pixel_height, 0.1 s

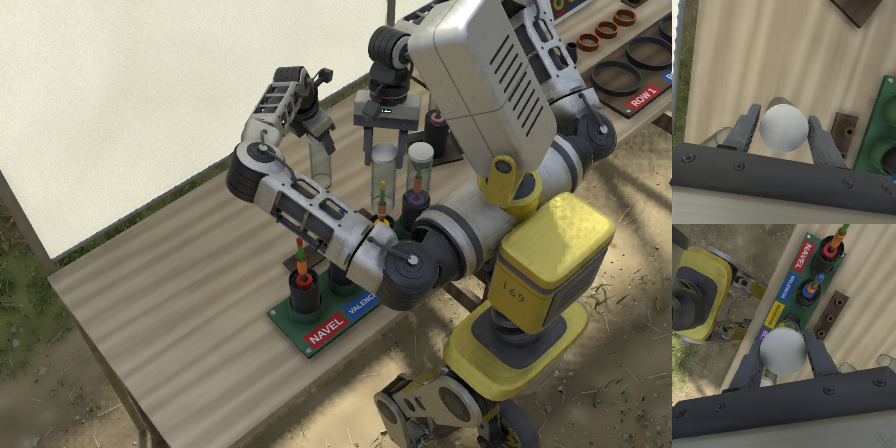R 62 950 907, -5 96 -29, -99 0 16, 46. L -63 1128 1135, 22 96 19, 65 0 -76, 56. Base. Camera 1261, -2 78 62, 100 3 0

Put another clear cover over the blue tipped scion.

R383173272500500500498 L319140132500500500488 B500500500
